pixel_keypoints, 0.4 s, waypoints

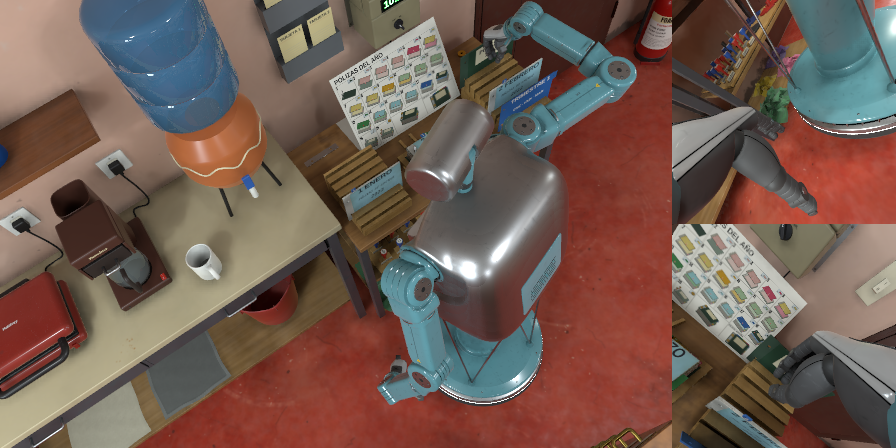R 495 -521 1736, 21 51 83, -53 -66 54, 11, tips 15 33 124, 21 58 125, 4 58 125. L 223 528 1887, 16 59 79, -10 81 -58, 96, tips 15 12 123, 21 -106 124, 4 -106 125. Base. Camera 2327, -17 -47 -87

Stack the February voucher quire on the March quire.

R686217496679257508674249502t500503500i500498499m500498499 L562710500t500500500 B500500500
